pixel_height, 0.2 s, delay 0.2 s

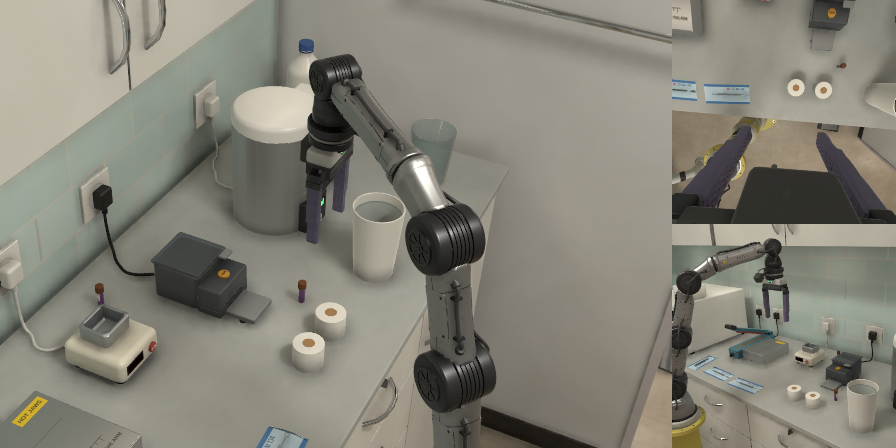R 35 879 1212, 0 100 0, 42 0 91, 80. Camera 1222, 3 59 81, 100 -6 0

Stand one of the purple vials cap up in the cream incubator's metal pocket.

R321228301502511504483
